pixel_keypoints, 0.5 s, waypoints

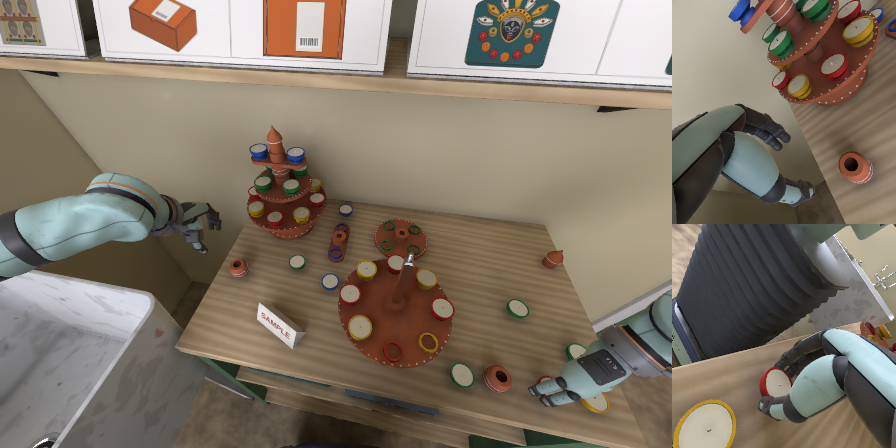R 356 272 422, 1 67 74, -96 22 -19, 32, tips 13 18 104, 18 61 105, 3 62 105. L -258 27 529, 1 67 74, -5 74 -67, 49, tips 13 -9 104, 18 -70 106, 3 -70 105. Base. Camera 1290, -1 -67 -74

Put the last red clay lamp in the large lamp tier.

R755682357706715386686727391t501511497i499491498m500495499 L348451499367536503379501496t500500500i500501500m500501500 B500500500
